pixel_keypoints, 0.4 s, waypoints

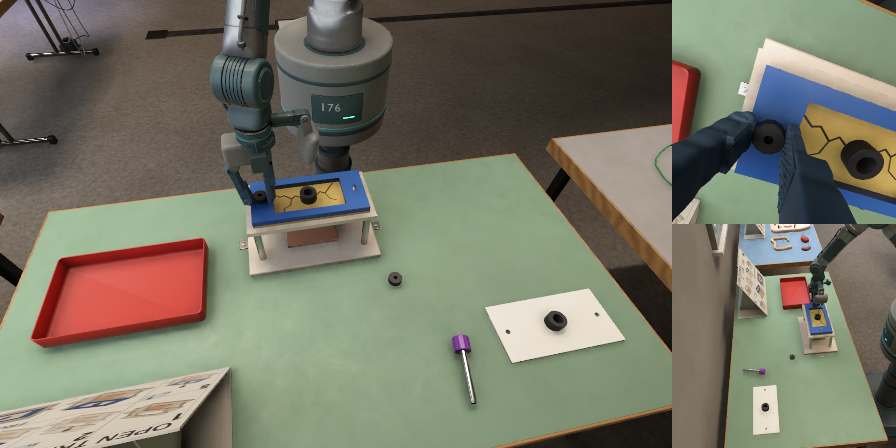R -143 -60 746, 0 65 76, 97 -18 15, 28. Base. Camera 695, 1 -64 -77

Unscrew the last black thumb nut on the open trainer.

R417382509425456506429446512 B500500500
